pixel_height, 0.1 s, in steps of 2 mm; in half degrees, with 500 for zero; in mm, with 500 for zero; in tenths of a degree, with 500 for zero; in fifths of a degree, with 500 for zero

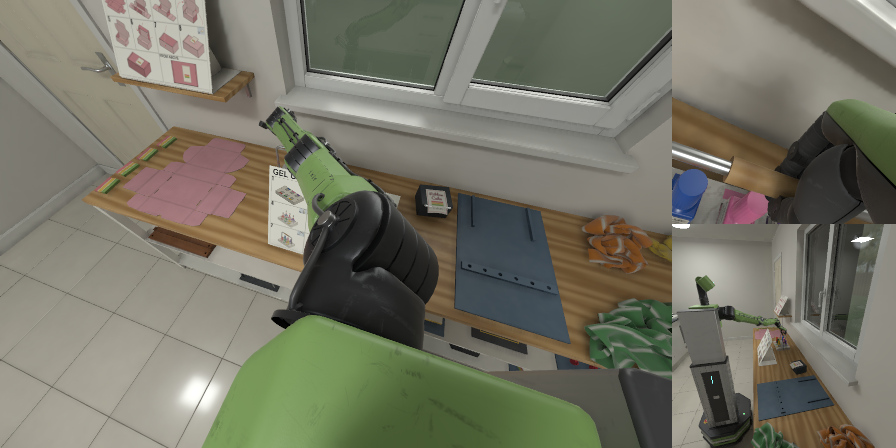R -138 596 744, -2 100 -2, 50 3 87, 0, tips 15 40 122, 22 49 125, 5 46 123, -10 43 56. Base. Head -72 56. Camera 1506, 0 83 56, 100 0 0

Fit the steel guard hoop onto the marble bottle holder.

R301153455500500500500t503517493i498489495m500495497r500500500 B500500500
